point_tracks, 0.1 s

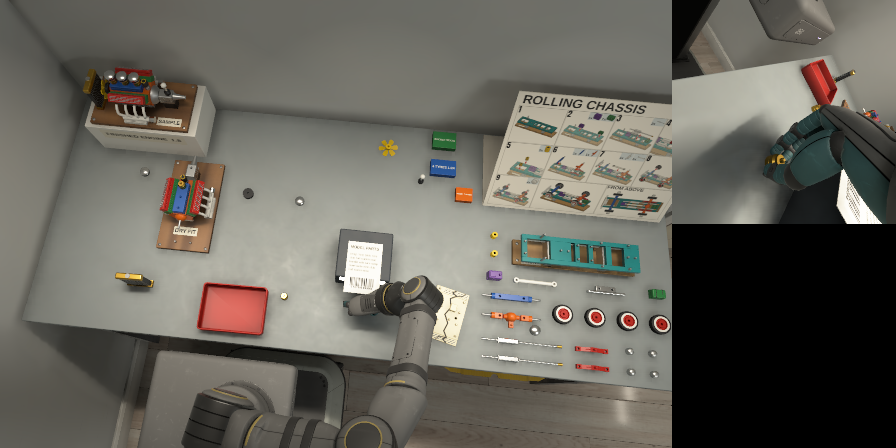R 54 186 1137, -2 15 99, -100 8 -3, 9, tips 13 25 104, 17 47 105, 3 46 105. Base. Camera 1153, 0 -31 -95
0: (363.1, 306.9, 1.018)
1: (365.6, 305.6, 1.137)
2: (352.7, 306.7, 1.136)
3: (0.013, 0.025, 0.104)
4: (0.017, 0.047, 0.105)
5: (0.003, 0.046, 0.105)
base: (0.000, 0.000, 0.000)

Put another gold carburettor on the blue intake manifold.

0: (364.0, 304.7, 0.990)
1: (364.4, 303.7, 1.109)
2: (355.3, 304.4, 1.108)
3: (0.014, 0.033, 0.102)
4: (0.017, 0.040, 0.103)
5: (0.004, 0.043, 0.104)
